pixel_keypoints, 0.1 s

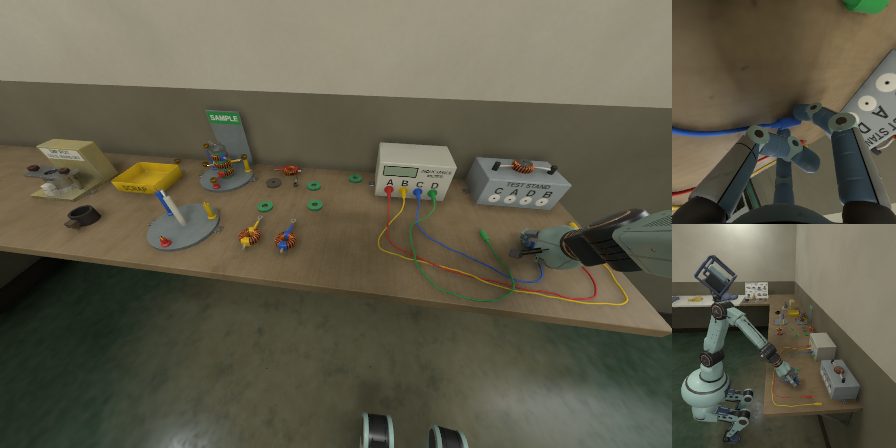R 509 67 573, 28 17 94, 36 -93 6, 31, tips 0 28 100, 18 11 147, -19 10 147. Base. Camera 1279, 0 -71 -70

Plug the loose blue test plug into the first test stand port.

R733535488696553491700525493t500500502i500500500m501500499
